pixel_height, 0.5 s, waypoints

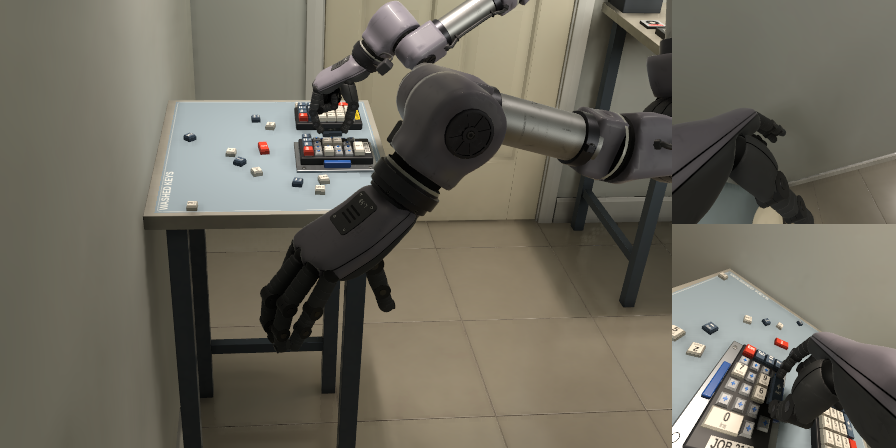R 15 647 1456, 0 100 0, -100 0 9, 18, tips 14 24 124, 22 68 126, 5 45 63, -12 42 56, -28 40 51. L 12 486 651, 0 100 0, 94 0 35, 96, tips 15 12 123, 26 -105 124, 5 -106 125, -16 -106 122, -40 -102 103. Base. Camera 700, 2 51 86, 100 -4 0

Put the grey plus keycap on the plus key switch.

R330127049500503500501t500499500i500501500m500500500r500500500l500500500 L330311214 B500500500
